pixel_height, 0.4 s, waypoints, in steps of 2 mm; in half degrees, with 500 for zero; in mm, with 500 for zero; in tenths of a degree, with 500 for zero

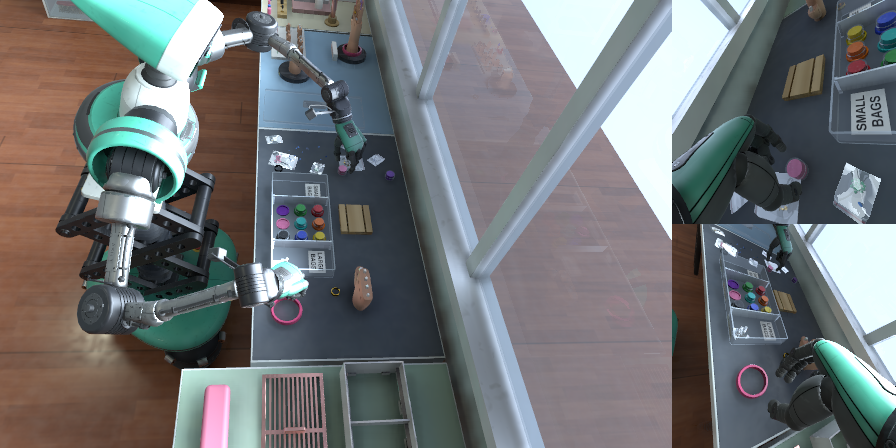R 5 911 513, 0 100 0, 59 0 81, 30, tips 16 24 124, 23 69 125, 6 70 125, -10 40 66, -21 39 60. L 172 1026 1052, 1 100 0, -64 0 77, 28, tips 15 -17 124, 15 -77 125, 7 -43 74, -10 -40 66, -21 -40 59. Base. Camera 1827, 11 78 62, 99 -14 0

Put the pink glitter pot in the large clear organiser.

R277295458500500500501t500499500i500501500m500500500r500500500l501500500 L343166395500500500501t500501500i500500500m500500500r500500499l500500500 B500500500
